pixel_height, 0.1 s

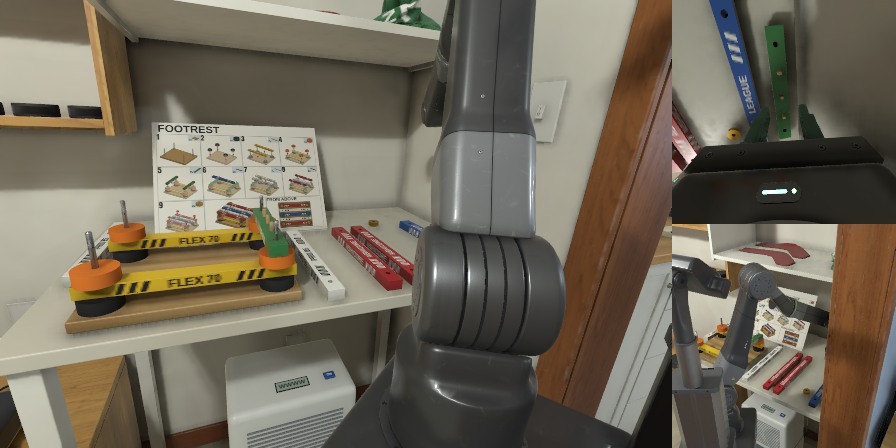R 322 181 767, 14 99 5, 93 -15 33, 41. Base. Camera 286, 1 30 95, 100 -4 0

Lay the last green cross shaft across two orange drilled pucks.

R463216075500500500500 B500500500
